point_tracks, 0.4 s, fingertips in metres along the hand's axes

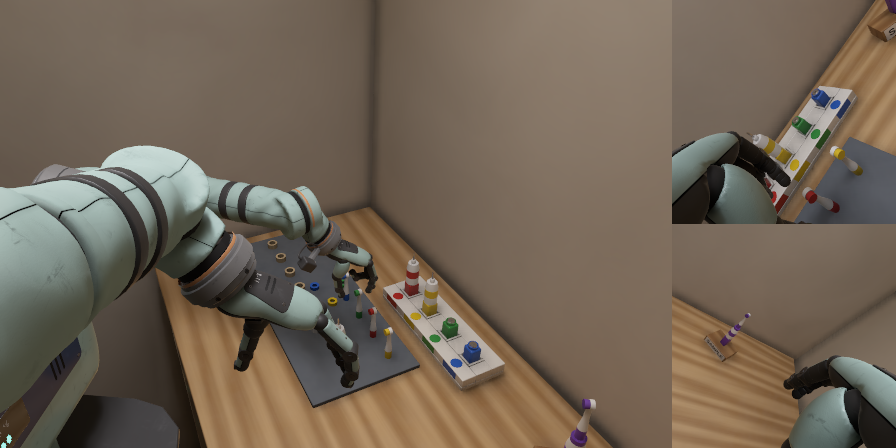R -39 132 501, 1 84 54, 99 4 -9, 81, tips 13 -10 103, 18 89 104, 3 90 105. L 36 123 998, 2 84 54, -98 14 -18, 24, tips 13 -14 105, 13 -65 105, 6 -37 62. Base. Camera 1586, -2 -84 -54
0: (285.2, 260.7, 0.436)
1: (240.3, 360.8, 0.506)
2: (347.1, 368.3, 0.496)
3 thumb: (0.013, -0.010, 0.103)
4 index: (0.018, 0.089, 0.104)
5 middle: (0.003, 0.090, 0.105)
10: (354.3, 235.6, 0.933)
11: (342.7, 291.1, 0.994)
12: (365.7, 287.3, 1.002)
13 thumb: (0.013, -0.014, 0.105)
14 index: (0.013, -0.065, 0.105)
15 middle: (0.006, -0.037, 0.062)
base: (0.000, 0.000, 0.000)

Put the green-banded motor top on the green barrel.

0: (285.0, 260.5, 0.437)
1: (240.2, 360.7, 0.506)
2: (347.0, 368.0, 0.497)
10: (337.4, 254.3, 0.939)
11: (327.9, 310.2, 0.996)
12: (349.0, 302.5, 1.013)
